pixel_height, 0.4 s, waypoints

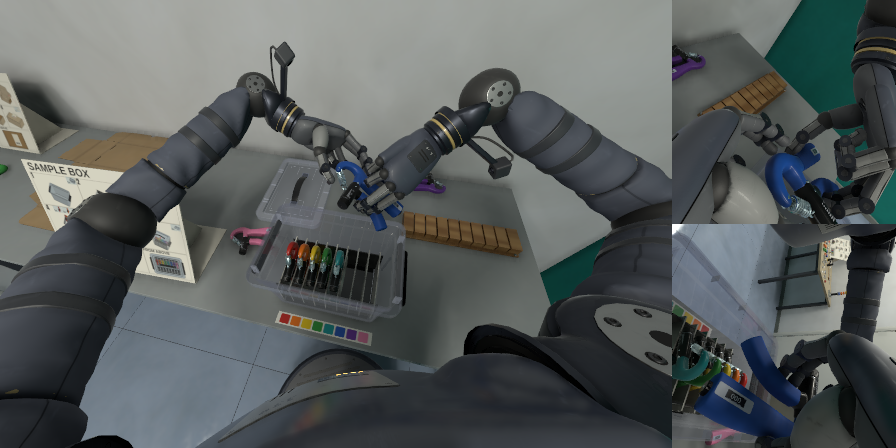R 67 312 295, -53 80 29, -54 -5 -84, 52, tips 15 13 124, 24 79 125, 6 80 125, -10 43 56, -22 42 51. L 25 287 332, 42 41 -81, -80 -25 -54, 76, tips 15 -1 125, 23 -92 126, 6 -92 126, -10 -41 66, -21 -39 59. Base. Camera 621, 0 81 59, 100 0 0

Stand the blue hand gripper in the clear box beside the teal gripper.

R370194309500500500485t501520497i499490499m499489498r500500500l500500500 L348172334500500500477t500489500i500511500m500512500l500500500 B500500500
